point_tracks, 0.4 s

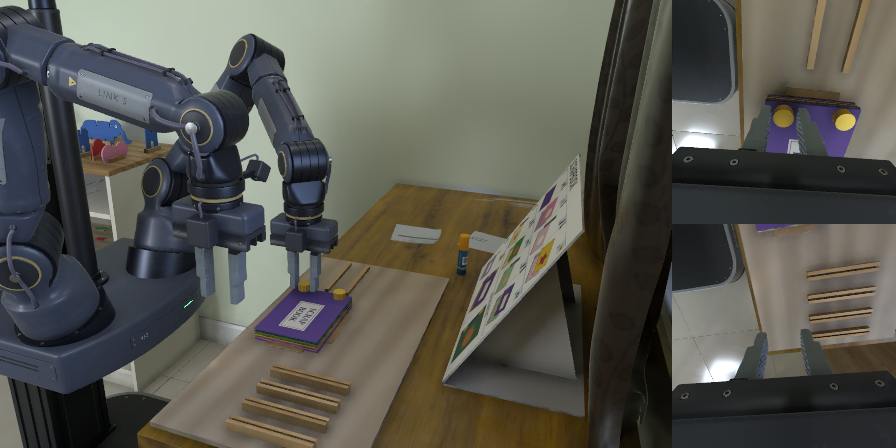R -150 87 755, -2 94 35, 91 16 -38, 36. L -57 105 1030, -1 94 35, 94 13 -32, 28. Base. Camera 510, 1 -94 -35
0: (216.6, 202.9, 0.713)
1: (204.2, 284.5, 0.766)
2: (239.3, 293.1, 0.745)
10: (303.0, 218.9, 0.988)
11: (315.7, 283.4, 1.023)
12: (291.6, 279.0, 1.038)
base: (0.000, 0.000, 0.000)

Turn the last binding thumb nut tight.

0: (216.8, 202.8, 0.713)
1: (204.3, 284.4, 0.766)
2: (239.4, 293.0, 0.745)
10: (303.2, 218.5, 0.988)
11: (315.2, 278.0, 1.042)
12: (291.8, 283.6, 1.019)
